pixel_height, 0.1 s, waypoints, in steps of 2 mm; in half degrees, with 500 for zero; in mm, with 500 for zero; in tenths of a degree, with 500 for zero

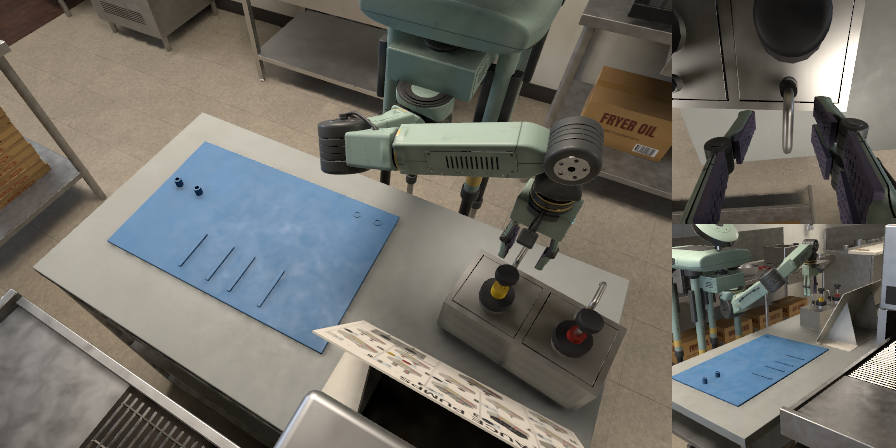R 299 684 423, 2 100 -2, -79 3 61, 50. Base. Camera 1774, -4 81 59, 100 5 0

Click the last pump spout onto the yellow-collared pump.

R536226564505500501536 B500501500
